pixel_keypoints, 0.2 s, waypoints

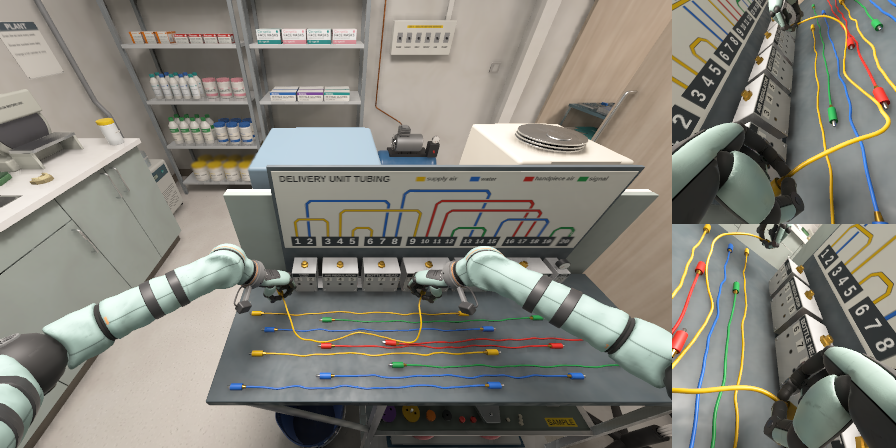R 222 193 653, 0 77 64, -79 -38 47, 0, tips 15 31 90, 16 45 91, 5 38 53. L -139 194 653, 0 77 63, -83 35 -43, 0, tips 15 -31 90, 16 -44 92, 6 -38 53. Base. Head 0 38. Camera 642, 0 -77 -64

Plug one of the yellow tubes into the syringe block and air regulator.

R582565505575612506568607503t501504498i501496497m500500501 L445564507447611507454608504t501494498i501505497m500500501 B500500500 E500499
